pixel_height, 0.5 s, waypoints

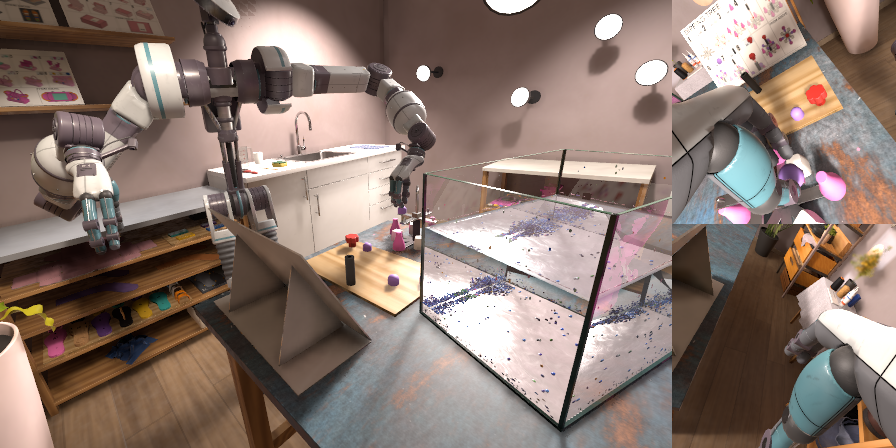R -525 220 644, 0 100 0, 47 0 -88, 119, tips 21 -14 152, 30 130 154, 6 130 155. L 222 326 1101, 0 100 0, 65 0 76, 28, tips 21 -32 153, 30 -79 155, 6 -81 154. Camera 470, -2 34 94, 100 7 0

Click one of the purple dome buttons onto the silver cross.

R112231252500500500500t500500500i500500500 L400200144500500500474t501481497i500513498m500511499
